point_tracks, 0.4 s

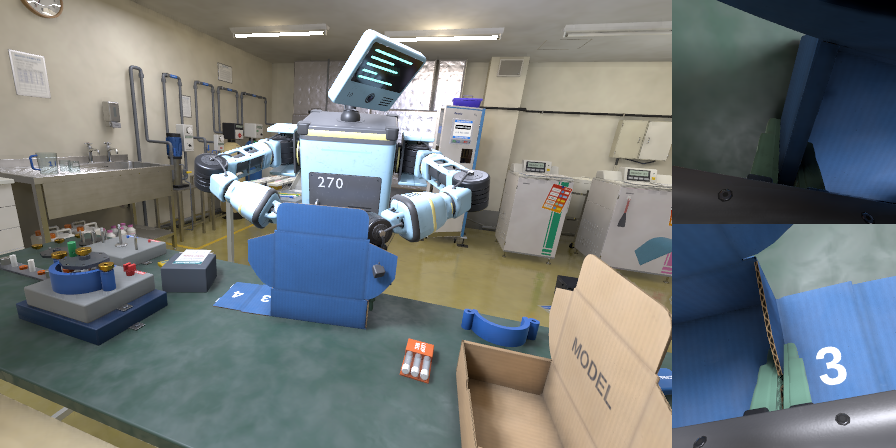R -152 193 861, -13 95 -28, -99 -10 12, 3. L 82 212 845, -6 96 26, -99 -10 13, 10. Base. Camera 449, 6 -96 -27
0: (285.9, 251.2, 0.895)
1: (282.3, 295.5, 0.860)
2: (274.1, 294.4, 0.862)
10: (370.2, 261.0, 0.814)
11: (360.4, 302.8, 0.847)
12: (371.7, 304.3, 0.843)
base: (0.000, 0.000, 0.000)

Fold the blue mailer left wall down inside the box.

0: (286.2, 253.0, 0.890)
1: (282.7, 297.6, 0.855)
2: (275.4, 296.7, 0.857)
10: (371.4, 262.6, 0.811)
11: (363.2, 304.5, 0.845)
12: (370.9, 305.5, 0.843)
